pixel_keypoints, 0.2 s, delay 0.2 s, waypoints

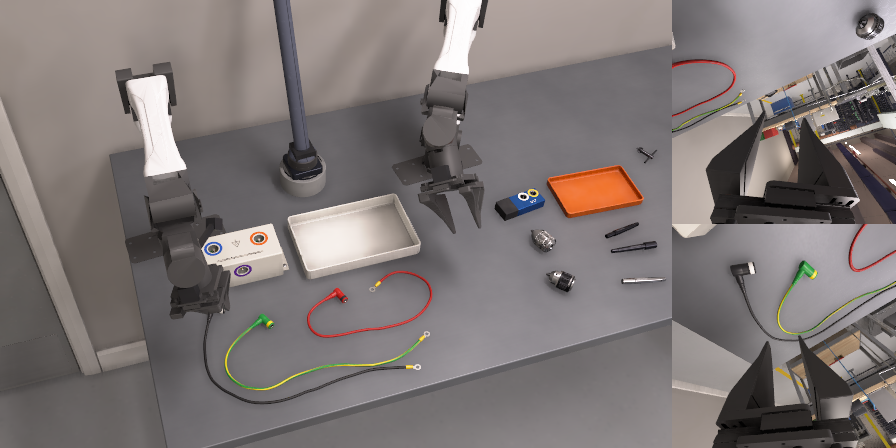R -210 143 1420, 23 82 53, 97 -17 -16, 37. L 245 2 1526, 21 98 -4, 88 -20 -43, 47. Camera 1273, 2 -66 -75

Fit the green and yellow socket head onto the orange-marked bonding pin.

R377552508387622519409628511 L576424499601511487574520495
